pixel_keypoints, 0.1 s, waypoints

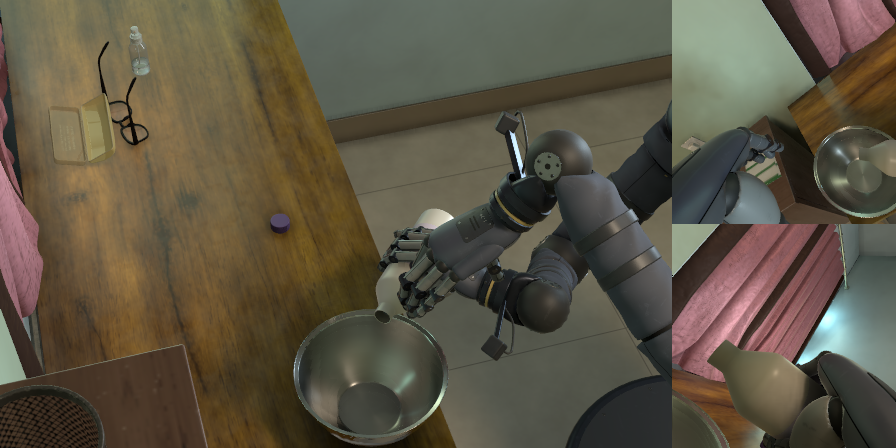R 84 73 1625, -72 16 67, -52 -77 -37, 28, tips 15 20 122, 20 66 124, 4 59 125, -12 65 121, -28 85 110. L 142 73 1370, 1 67 74, 96 -20 17, 96, tips 15 12 123, 21 -106 124, 4 -106 125, -13 -107 122, -28 -104 102. Camera 1419, -1 -67 -74

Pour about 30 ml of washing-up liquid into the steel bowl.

R621555497562583497550558500t503534491i500479494m500491496r500496499l500500500 L622489501
